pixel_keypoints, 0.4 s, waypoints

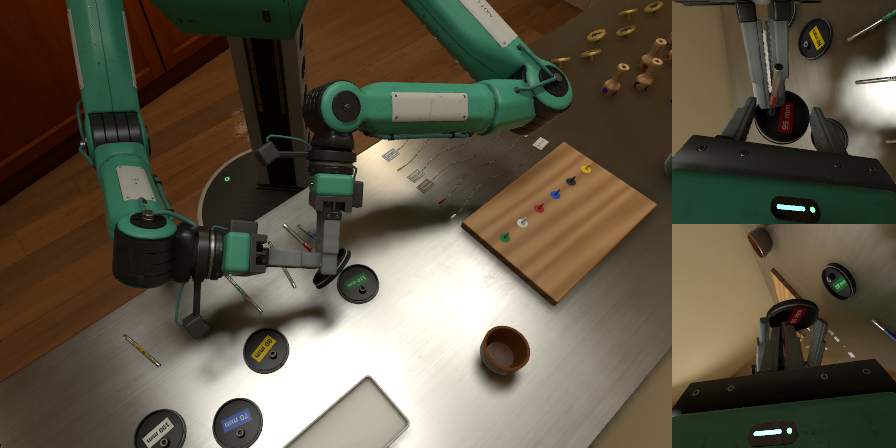R -35 50 635, 93 9 36, -37 14 92, 5. L -15 51 656, -6 99 11, -14 -12 98, 66. Camera 696, 0 -55 -83

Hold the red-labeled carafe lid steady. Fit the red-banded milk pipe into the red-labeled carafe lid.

R382544500476550492468553506 L493426500486545493492561507
